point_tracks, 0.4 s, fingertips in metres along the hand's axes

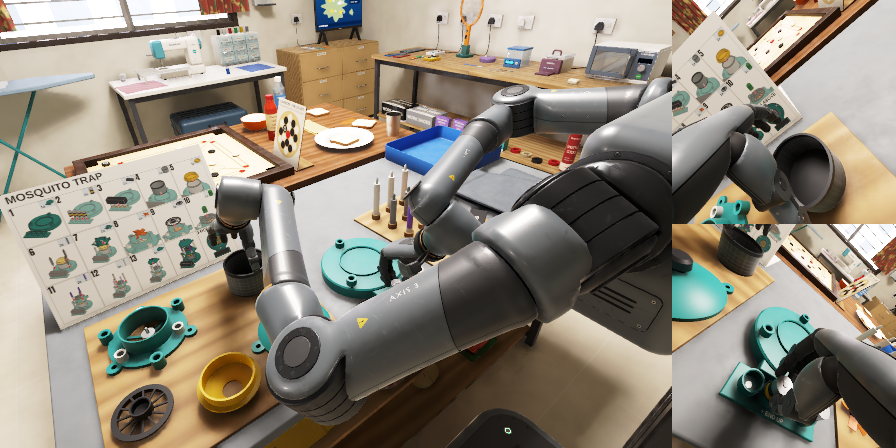R 130 129 780, 4 83 56, -59 -44 68, 21, tips 15 27 123, 25 65 125, 6 64 125, -14 43 56. L -212 66 820, 4 83 55, 59 42 -69, 96, tips 17 27 115, 31 -119 115, 6 -121 116, -19 -120 113. Base. Camera 598, -4 -83 -55
0: (399.2, 238.2, 0.713)
1: (402.7, 288.6, 0.766)
2: (389.2, 278.0, 0.794)
3 thumb: (0.015, 0.027, 0.123)
4 index: (0.025, 0.065, 0.125)
5 middle: (0.006, 0.064, 0.125)
6 ring: (-0.014, 0.043, 0.056)
10: (230.1, 206.7, 0.754)
11: (252.0, 265.4, 0.780)
12: (230.5, 240.8, 0.860)
13 thumb: (0.017, 0.027, 0.115)
14 index: (0.031, -0.119, 0.115)
15 middle: (0.006, -0.121, 0.116)
16 ring: (-0.019, -0.120, 0.113)
base: (0.000, 0.000, 0.000)

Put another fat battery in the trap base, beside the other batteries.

0: (400.7, 225.4, 0.701)
1: (407.6, 280.2, 0.747)
2: (387.3, 264.7, 0.789)
3 thumb: (0.016, 0.015, 0.123)
4 index: (0.026, 0.077, 0.125)
5 middle: (0.006, 0.077, 0.125)
6 ring: (-0.014, 0.042, 0.061)
10: (230.2, 206.6, 0.754)
11: (252.0, 265.3, 0.780)
12: (230.5, 240.7, 0.860)
14 index: (0.031, -0.120, 0.115)
